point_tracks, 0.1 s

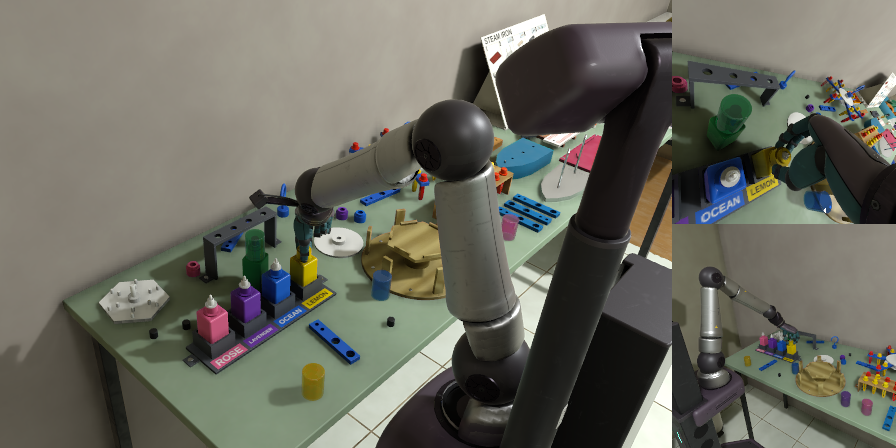R -65 53 1295, -6 84 55, -4 -55 84, 21, tips 14 28 124, 24 64 126, 5 64 125, -10 42 56, -22 42 51. Base. Camera 880, 5 -83 -56
0: (305.2, 198.3, 1.229)
1: (302.9, 255.2, 1.277)
2: (302.9, 243.3, 1.312)
3: (0.014, 0.028, 0.124)
4: (0.024, 0.064, 0.126)
5: (0.005, 0.064, 0.125)
6: (-0.010, 0.042, 0.056)
7: (-0.022, 0.042, 0.051)
base: (0.000, 0.000, 0.000)

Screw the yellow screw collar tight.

0: (303.8, 198.2, 1.228)
1: (299.6, 252.4, 1.284)
2: (305.0, 245.5, 1.305)
3: (0.020, 0.061, 0.111)
4: (0.021, 0.045, 0.119)
5: (0.006, 0.050, 0.118)
6: (-0.011, 0.042, 0.057)
7: (-0.021, 0.042, 0.051)
